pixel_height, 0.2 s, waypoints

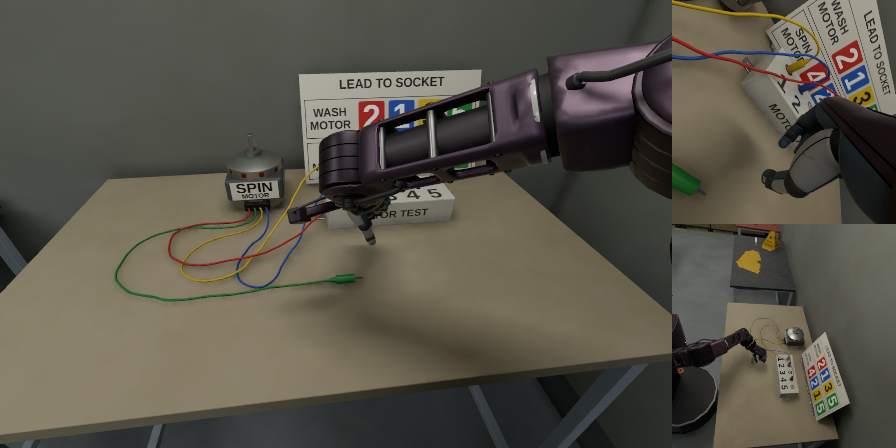R 53 315 426, 31 95 9, -4 -8 100, 17, tips 13 19 104, 12 60 105, 6 37 62, -8 34 55, -18 32 50. Base. Head -1 35. Camera 385, 0 58 81, 100 0 0

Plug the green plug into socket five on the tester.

R350247058495495470499t500500500i500500500m500500500l500500499 B500500500
